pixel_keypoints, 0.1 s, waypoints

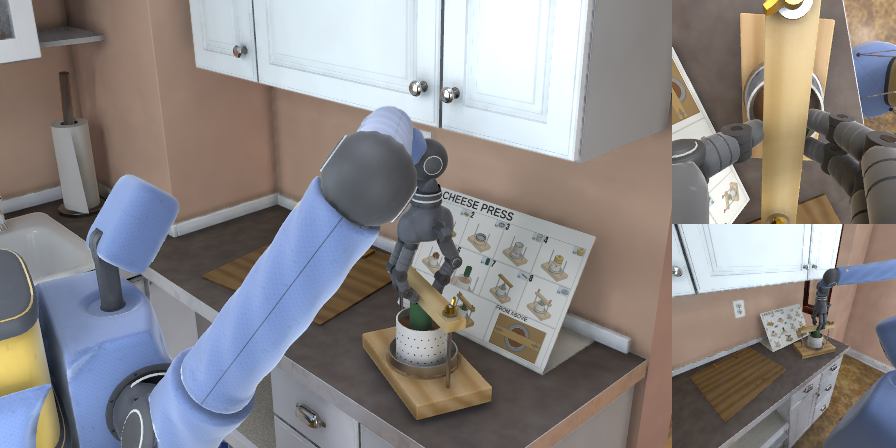R 172 125 1510, 3 92 39, -94 15 -29, 34, tips 0 -28 176, 15 28 178, -15 28 178. Base. Camera 1826, -3 -92 -39

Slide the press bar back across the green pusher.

R595512486602592488586600486t500529487i500476491m500476491 B500500500
